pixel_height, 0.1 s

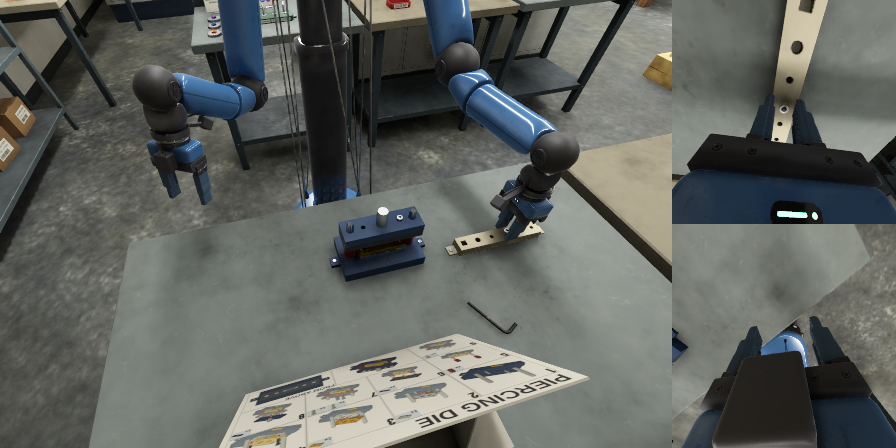R -336 494 500, -5 98 -20, -96 0 28, 70. L 391 603 473, 0 100 0, -25 1 97, 28. Base. Camera 645, -2 77 64, 100 3 0

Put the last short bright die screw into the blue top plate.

R189193151 L507228041500500500472 B500500500
